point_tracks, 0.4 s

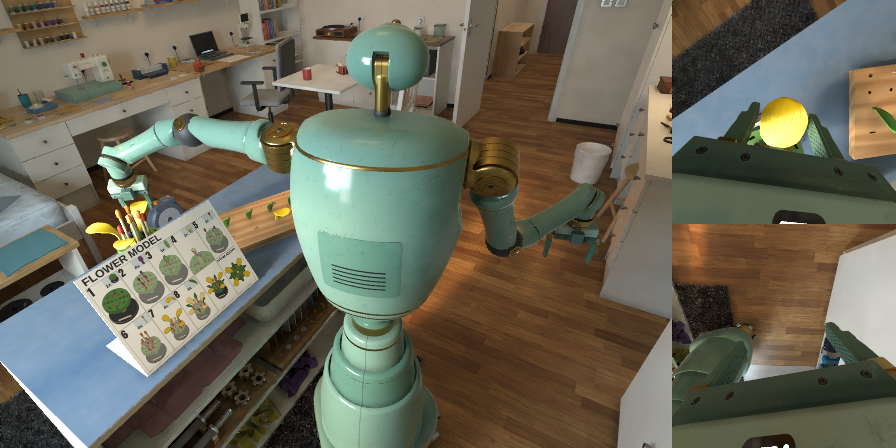R 731 99 1253, 6 82 57, 95 12 -28, 110. L -672 -58 1354, -1 65 76, 98 -15 15, 66. Base. Camera 876, -5 -82 -57
0: (576.2, 223.2, 1.185)
1: (543.0, 251.4, 1.272)
2: (588.8, 257.2, 1.235)
10: (125.2, 180.3, 1.263)
11: (151.9, 204.1, 1.360)
12: (125.6, 207.8, 1.348)
base: (0.000, 0.000, 0.000)

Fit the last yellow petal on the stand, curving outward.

0: (576.2, 223.2, 1.185)
1: (543.0, 251.4, 1.272)
2: (588.7, 257.2, 1.235)
10: (122.3, 169.3, 1.242)
11: (149.7, 194.1, 1.340)
12: (122.9, 198.5, 1.325)
